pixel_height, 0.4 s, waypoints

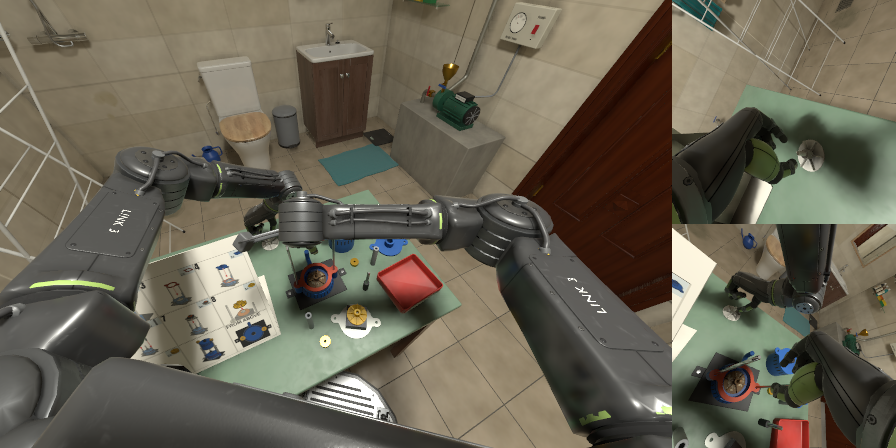R -56 452 320, 17 99 3, -23 1 97, 16, tips 15 25 124, 15 69 126, 6 44 74, -10 40 66, -21 39 60. L -235 600 458, -2 98 -18, 100 0 -9, 17, tips 15 -24 124, 15 -69 125, 6 -44 74, -10 -40 66, -22 -39 60. Base. Head 11 50. Camera 664, 0 77 64, 100 0 0

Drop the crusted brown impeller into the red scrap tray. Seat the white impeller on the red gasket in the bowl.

R313261122500506502501t500500500i500500500m500500500r500500500l500500499 L263233063500500499501t500500500i500500500m500500500r500500499l500500500 B500500500 E499500
